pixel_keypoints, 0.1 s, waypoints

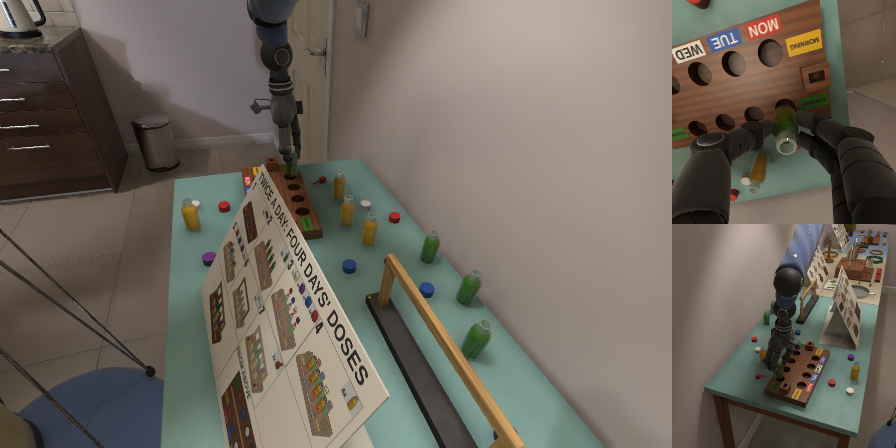R -131 -196 942, 4 79 61, 3 -62 79, 25, tips 0 -24 176, 15 22 177, -15 25 178. Camera 543, 6 -78 -62

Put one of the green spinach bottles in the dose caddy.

R446337497451402506453395494t500515495i500490497m500486496
